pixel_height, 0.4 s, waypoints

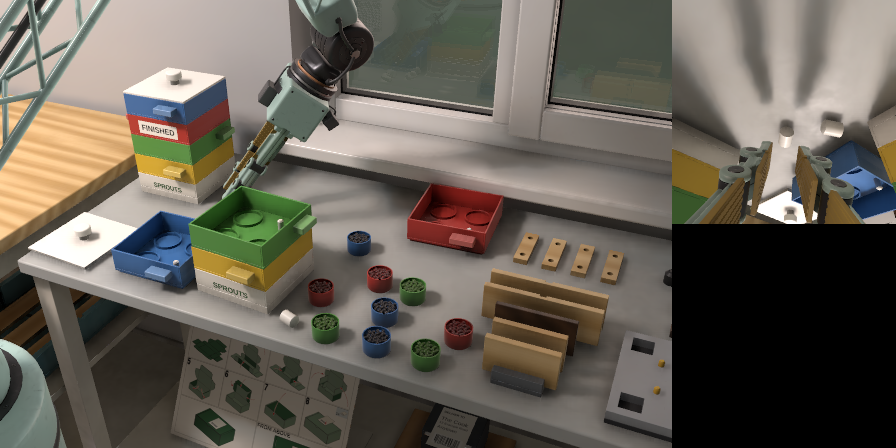R -204 667 1224, -60 80 -5, 8 0 -100, 31. Base. Camera 739, -2 52 85, 100 3 0

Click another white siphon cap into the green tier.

R233206029500502500500 B500500500
